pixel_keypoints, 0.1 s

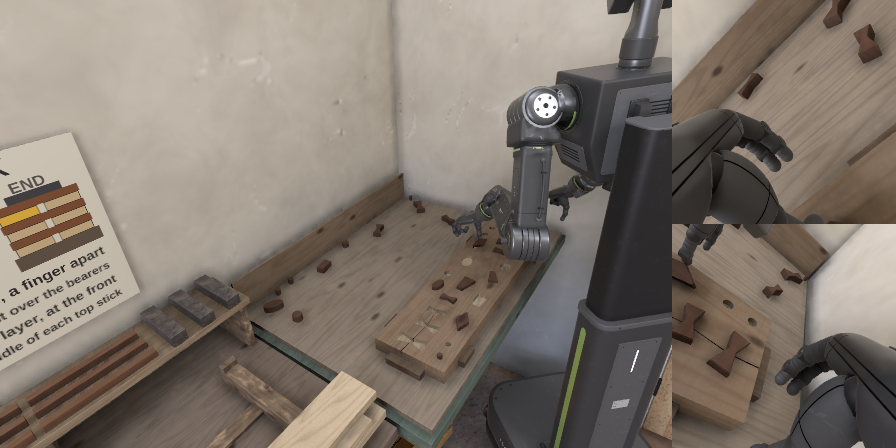R 713 -32 1325, 9 86 51, -59 -37 72, 50, tips 13 8 104, 20 70 105, 5 71 106, -9 34 56, -18 33 50. L 454 40 1397, 7 85 52, 77 29 -57, 49, tips 18 -8 102, 20 -70 105, 5 -70 105, -8 -34 55, -18 -33 50. Base. Camera 837, -11 -87 -47

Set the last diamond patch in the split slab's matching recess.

R722435499726490499705479499t500500500i500500500m500500500r500500500l500500500 L636467497643518494621508499t502511499i500500500m500500500r500500500l500500499 B500500500
